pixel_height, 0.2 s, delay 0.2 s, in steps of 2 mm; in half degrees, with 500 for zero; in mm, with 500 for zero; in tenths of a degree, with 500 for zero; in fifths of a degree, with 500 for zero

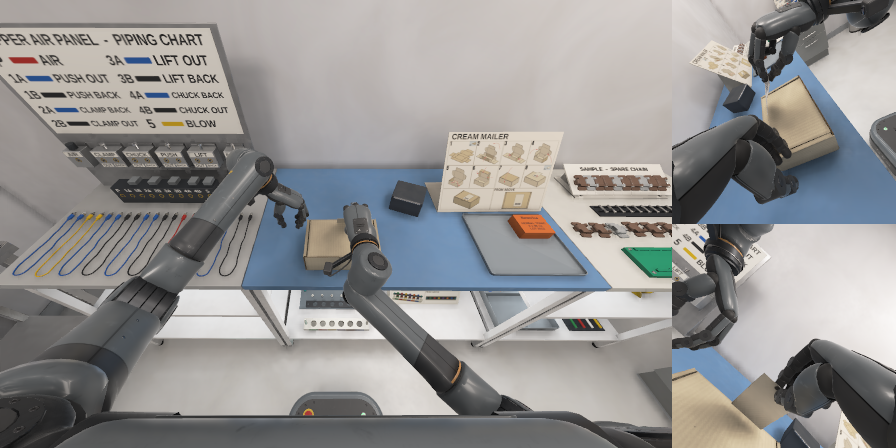R 43 474 438, 1 71 70, -11 -70 71, 0, tips 17 41 123, 24 54 124, 6 52 123, -14 43 57. L -139 519 459, -12 99 -8, -97 -14 -21, 25, tips 17 -26 124, 25 -68 124, 6 -68 125, -15 -68 120. Base. Head 0 49. Camera 1516, 0 75 66, 100 0 0

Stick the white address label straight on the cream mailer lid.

R349230501500499499500t502510496i499492497m500494497r500500500 L319223494500492500501t500500500i500500500m500500500r500500500 B500500500 E500500
